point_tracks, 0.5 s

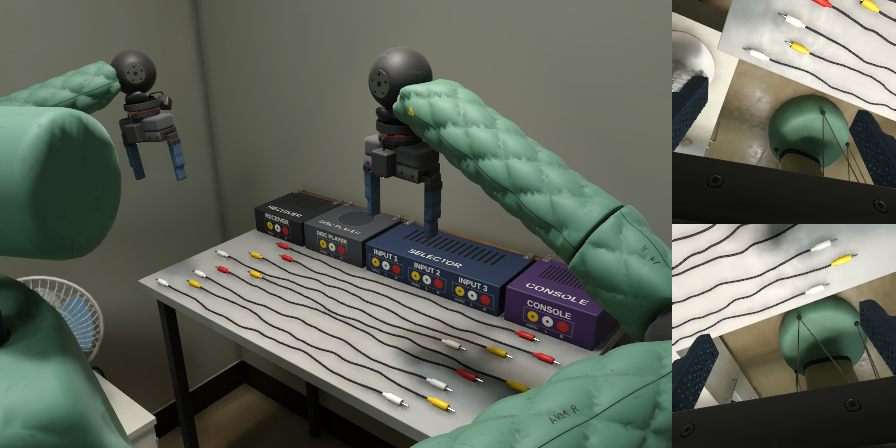R 99 -10 942, 5 92 40, 64 28 -72, 110. L -367 -105 1292, 15 93 34, 86 5 -51, 110. Base. Camera 1431, -5 -92 -40
0: (399.7, 139.9, 0.895)
1: (371.0, 205.6, 0.989)
2: (432.3, 228.8, 0.896)
10: (143.7, 115.8, 1.251)
11: (181.3, 172.9, 1.259)
12: (136.9, 172.5, 1.326)
base: (0.000, 0.000, 0.000)

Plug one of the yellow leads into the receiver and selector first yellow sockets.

0: (399.7, 139.8, 0.895)
1: (371.0, 205.5, 0.989)
2: (432.3, 228.6, 0.895)
10: (170.6, 130.1, 1.306)
11: (208.6, 183.5, 1.318)
12: (159.7, 185.4, 1.371)
